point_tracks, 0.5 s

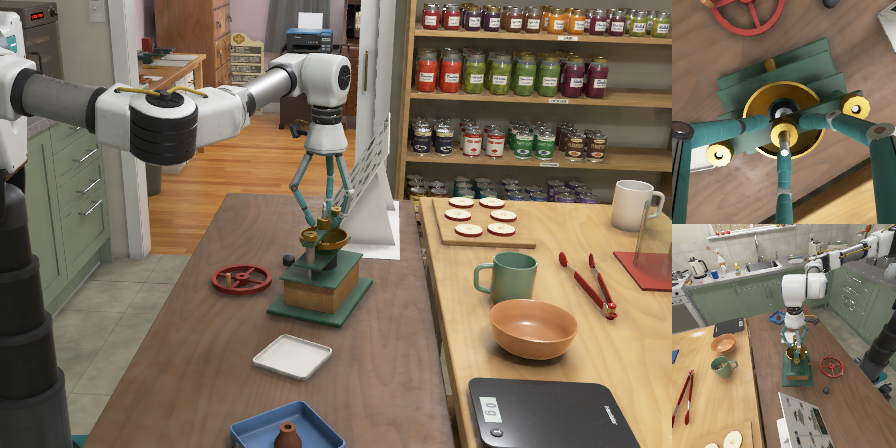R -24 -8 1436, -3 93 37, 94 -10 33, 36, tips 0 -25 199, 21 12 199, -20 12 199. Base. Camera 700, 3 -93 -37
0: (324.6, 161.9, 1.392)
1: (310.2, 220.3, 1.427)
2: (336.3, 217.5, 1.445)
3: (0.000, -0.025, 0.199)
4: (0.021, 0.012, 0.199)
5: (-0.020, 0.012, 0.199)
base: (0.000, 0.000, 0.000)

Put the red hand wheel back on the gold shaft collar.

0: (325.1, 146.8, 1.381)
1: (305.9, 206.5, 1.413)
2: (341.3, 202.9, 1.438)
3: (0.000, -0.036, 0.199)
4: (0.031, 0.018, 0.199)
5: (-0.031, 0.018, 0.199)
